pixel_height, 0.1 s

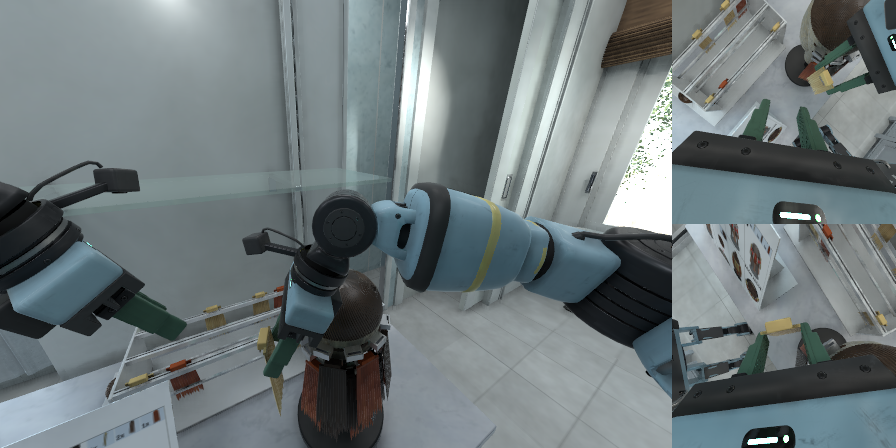R -83 272 235, -45 89 -7, -14 0 99, 45. L -202 190 205, 26 88 41, 85 0 -53, 39. Base. Camera 596, 0 34 94, 100 0 0

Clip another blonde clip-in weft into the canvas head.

R272354318500523504488 L153330374500481500500 B500500500
